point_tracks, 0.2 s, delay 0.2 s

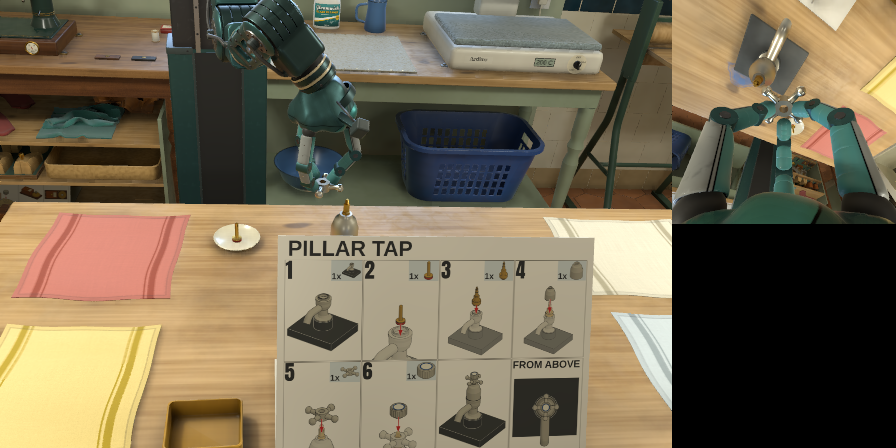R -27 -72 961, -7 83 55, -99 -1 -11, 17, tips 0 -20 152, 17 10 151, -9 5 148. Base. Camera 716, 7 -83 -55
0: (321.7, 103.1, 0.894)
1: (329.3, 176.2, 0.963)
2: (305.7, 175.8, 0.959)
3: (0.000, -0.020, 0.152)
4: (0.017, 0.010, 0.151)
5: (-0.009, 0.005, 0.148)
base: (0.000, 0.000, 0.000)

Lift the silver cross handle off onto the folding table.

0: (287.6, 158.2, 0.933)
1: (291.8, 226.0, 0.998)
2: (279.8, 223.7, 1.001)
3: (0.000, -0.012, 0.149)
4: (0.007, 0.004, 0.147)
5: (-0.007, 0.004, 0.147)
